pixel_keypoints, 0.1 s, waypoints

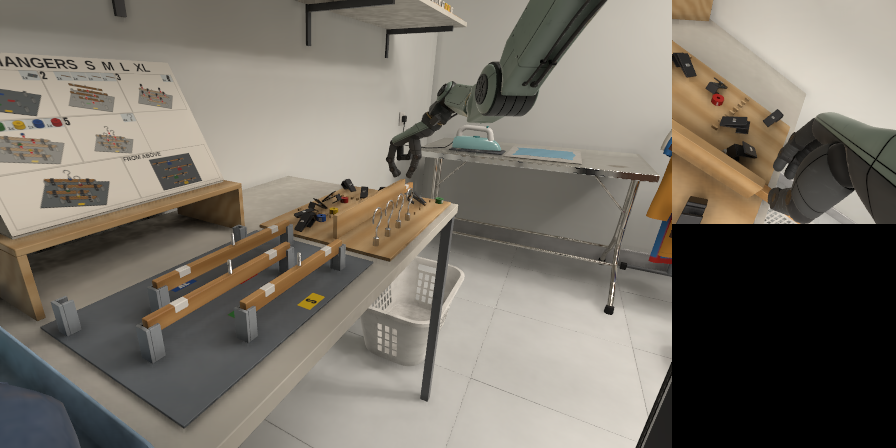R 215 -167 1187, -2 94 35, -84 -20 50, 22, tips 20 36 148, 30 77 150, 8 77 150, -13 48 79. Base. Camera 346, 2 -93 -36

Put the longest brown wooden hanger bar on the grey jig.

R569365500573423499558420502t500499500i500501500m500500500r500501499 B500500499
